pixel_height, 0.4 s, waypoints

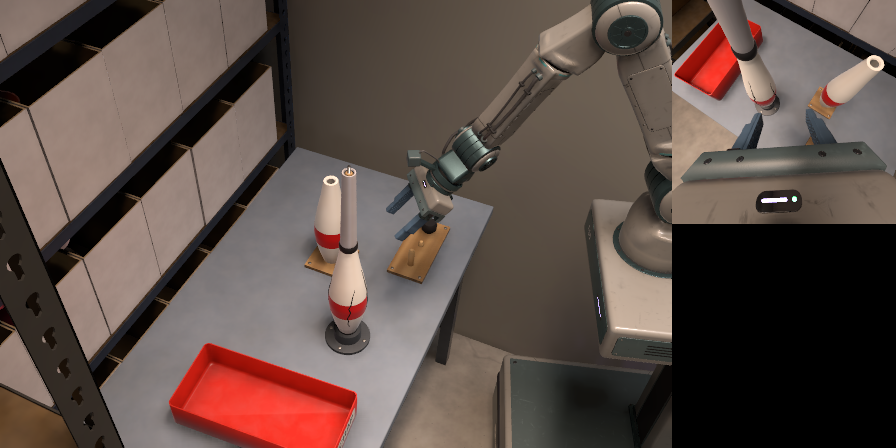R 117 1039 1042, -61 79 -6, -20 -8 98, 62. Base. Camera 1325, 0 71 71, 100 1 0

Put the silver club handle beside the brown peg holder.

R366228337488518523500 B500500500
